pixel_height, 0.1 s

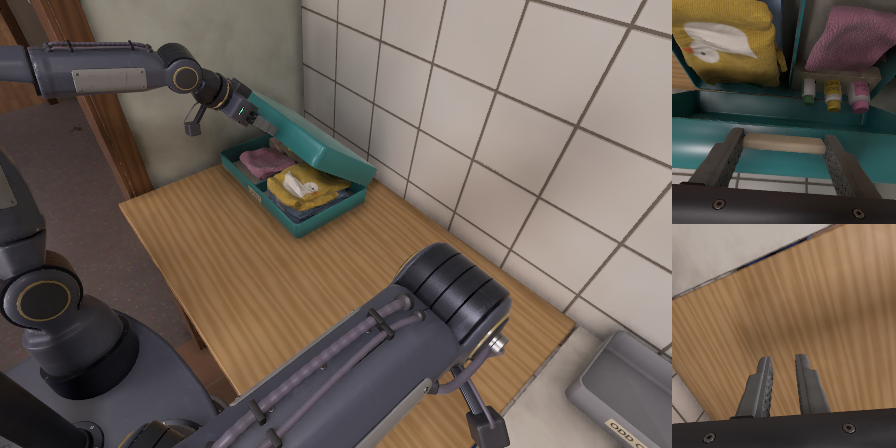R 128 459 211, 16 97 21, -90 23 -38, 20. L -153 457 779, 53 72 44, -64 0 77, 70. Base. Camera 670, 2 71 71, 100 -3 0

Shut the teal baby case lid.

R426366211 L255133189497500504497 B500500500
